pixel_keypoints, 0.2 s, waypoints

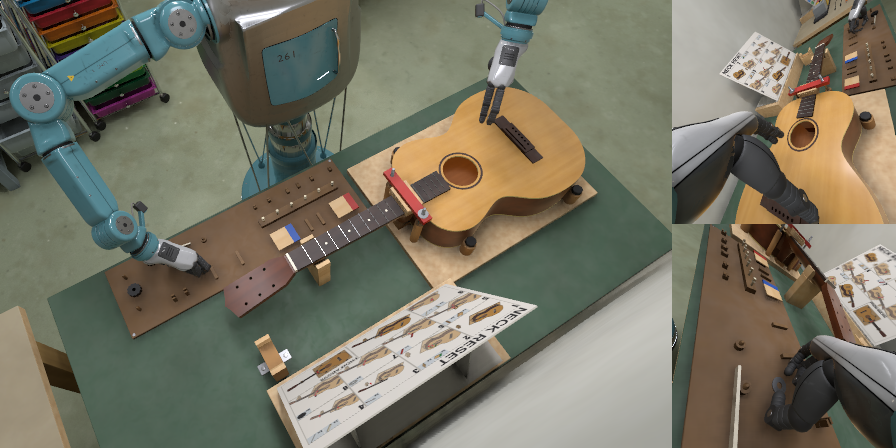R -351 110 1161, -1 45 90, 97 22 -10, 16, tips 17 25 106, 17 69 108, 7 43 74. L 349 -287 1107, 0 44 90, 23 -87 43, 96, tips 15 12 123, 21 -106 124, 4 -106 125. Base. Camera 1089, 0 -45 -89

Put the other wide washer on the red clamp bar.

R341539505349565505362570505t500500500i500501500m500500500 L666254500 B500500500
